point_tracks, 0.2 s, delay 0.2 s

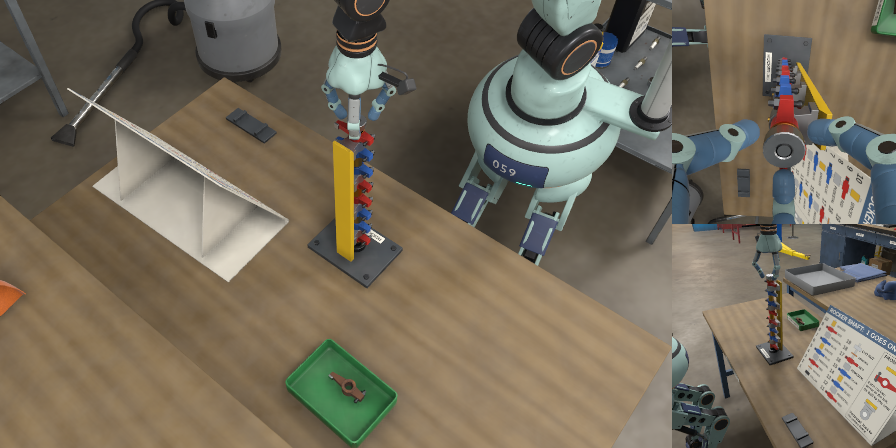R 34 -173 1119, 2 60 80, -91 34 -23, 42, tips 0 -29 146, 25 14 147, -25 14 146. Base. Camera 1171, -2 -59 -80
0: (355.8, 60.6, 1.023)
1: (372.6, 112.2, 1.126)
2: (338.6, 123.7, 1.112)
3: (0.000, -0.029, 0.146)
4: (0.025, 0.014, 0.147)
5: (-0.025, 0.014, 0.146)
base: (0.000, 0.000, 0.000)

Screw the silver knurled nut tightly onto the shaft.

0: (355.8, 60.5, 1.023)
1: (360.3, 105.1, 1.137)
2: (351.1, 131.0, 1.102)
3: (0.000, -0.030, 0.146)
4: (0.025, 0.014, 0.146)
5: (-0.026, 0.015, 0.146)
